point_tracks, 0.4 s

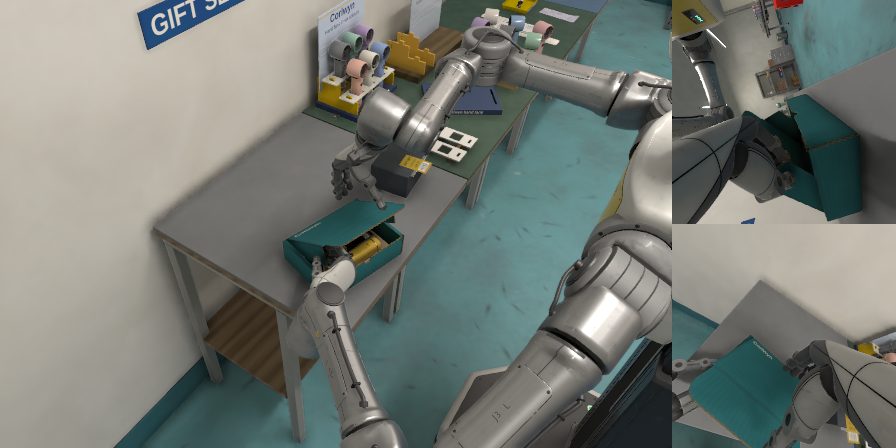R 49 -53 1111, 25 79 56, -67 -28 69, 99, tips 9 -6 134, 25 109 136, 6 108 136, -11 109 131. L -31 74 1128, -42 -39 82, -87 43 -24, 0, tips 17 -43 133, 24 -58 134, 7 -59 134, -12 -58 132. Base. Camera 963, 0 -70 -71
0: (344.9, 148.1, 1.044)
1: (378.6, 205.0, 1.070)
2: (339.4, 191.2, 1.152)
3: (0.009, -0.006, 0.134)
4: (0.025, 0.109, 0.136)
5: (0.006, 0.108, 0.136)
6: (-0.011, 0.109, 0.131)
10: (345.0, 285.0, 1.030)
11: (316.5, 259.6, 1.126)
12: (324.6, 255.5, 1.131)
13: (0.017, -0.043, 0.133)
14: (0.024, -0.058, 0.134)
15: (0.007, -0.059, 0.134)
16: (-0.012, -0.058, 0.132)
base: (0.000, 0.000, 0.000)

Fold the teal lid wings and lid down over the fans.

0: (344.8, 166.1, 1.057)
1: (377.6, 223.9, 1.066)
2: (342.0, 211.5, 1.157)
4: (0.024, 0.108, 0.136)
10: (344.8, 284.7, 1.031)
11: (316.4, 259.4, 1.127)
12: (324.5, 255.2, 1.132)
13: (0.015, -0.053, 0.129)
14: (0.023, -0.053, 0.132)
15: (0.007, -0.058, 0.133)
16: (-0.012, -0.056, 0.131)
